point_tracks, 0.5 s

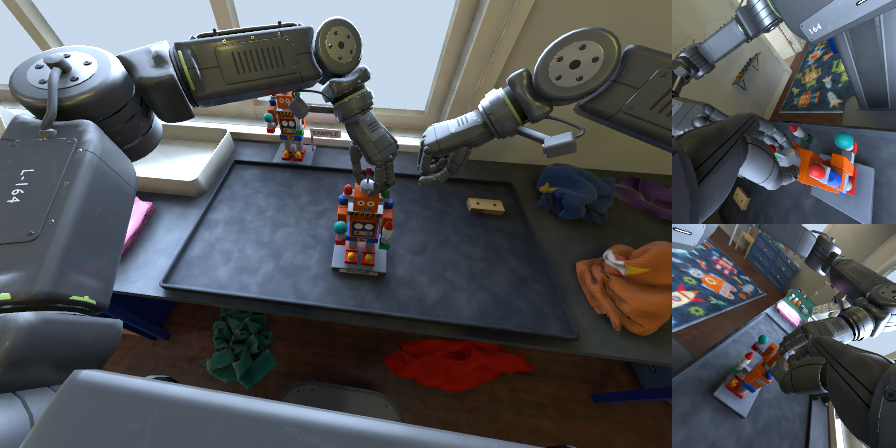R 152 -70 416, -8 60 79, -99 -14 0, 0, tips 29 55 86, 17 35 53, 4 34 53, -8 31 50, -18 32 46. L 56 -71 448, 1 61 79, -70 -56 44, 20, tips 13 -24 104, 20 -56 105, 5 -56 104, -8 -36 47, -18 -35 43. Base. Camera 555, 0 -61 -79
0: (462.2, 111.3, 0.320)
1: (433.0, 181.5, 0.416)
2: (421.0, 179.8, 0.416)
3: (0.029, 0.055, 0.086)
4: (0.017, 0.035, 0.053)
5: (0.004, 0.034, 0.053)
6: (-0.008, 0.031, 0.050)
7: (-0.018, 0.032, 0.046)
10: (374.2, 120.3, 0.353)
11: (358.1, 177.9, 0.457)
12: (374.9, 188.8, 0.439)
13: (0.013, -0.024, 0.104)
14: (0.020, -0.056, 0.105)
15: (0.005, -0.056, 0.104)
16: (-0.008, -0.036, 0.047)
17: (-0.018, -0.035, 0.043)
base: (0.000, 0.000, 0.000)

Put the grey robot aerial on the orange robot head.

0: (462.1, 111.1, 0.320)
1: (432.8, 181.5, 0.415)
2: (420.8, 179.8, 0.415)
3: (0.030, 0.055, 0.086)
5: (0.005, 0.034, 0.054)
6: (-0.009, 0.031, 0.050)
7: (-0.018, 0.031, 0.046)
10: (375.0, 119.8, 0.351)
11: (353.7, 183.5, 0.445)
12: (379.5, 182.8, 0.446)
13: (0.013, -0.021, 0.104)
14: (0.020, -0.060, 0.105)
15: (0.005, -0.060, 0.105)
